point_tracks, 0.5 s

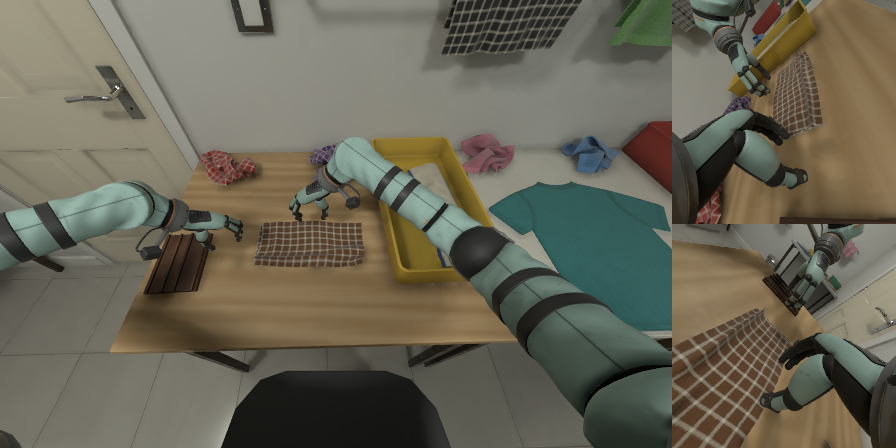R -62 -19 621, 0 59 81, -100 0 0, 47, tips 12 10 105, 18 69 105, 3 69 106. L -263 42 577, 0 60 80, -87 39 -29, 47, tips 12 -10 105, 18 -69 106, 3 -70 105. Base. Head 0 46. Camera 551, 0 -59 -80
0: (305.9, 181.2, 0.525)
1: (323.6, 215.6, 0.621)
2: (297.3, 215.7, 0.621)
3: (0.012, 0.010, 0.105)
4: (0.018, 0.069, 0.105)
5: (0.003, 0.069, 0.106)
10: (201.7, 208.1, 0.481)
11: (209.3, 246.8, 0.567)
12: (238.0, 235.1, 0.587)
13: (0.012, -0.010, 0.105)
14: (0.018, -0.069, 0.106)
15: (0.003, -0.070, 0.105)
base: (0.000, 0.000, 0.000)
head: (-0.001, 0.798)

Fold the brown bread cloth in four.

0: (306.0, 181.2, 0.525)
1: (323.7, 215.5, 0.622)
2: (297.5, 215.6, 0.622)
10: (258.1, 210.8, 0.478)
11: (255.8, 245.7, 0.570)
12: (284.9, 242.3, 0.576)
13: (0.012, -0.010, 0.104)
